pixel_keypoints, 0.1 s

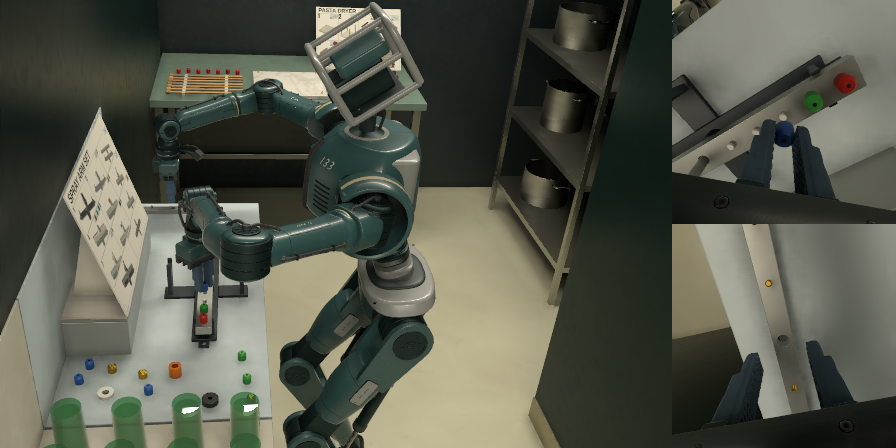R -470 -85 2053, -5 86 50, 13 50 -85, 40. L -295 133 1598, -5 86 50, -61 37 -70, 17. Base. Camera 1043, 6 -86 -50

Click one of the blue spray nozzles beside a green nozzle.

R333398500 L365529506365599510371594502 B500500500
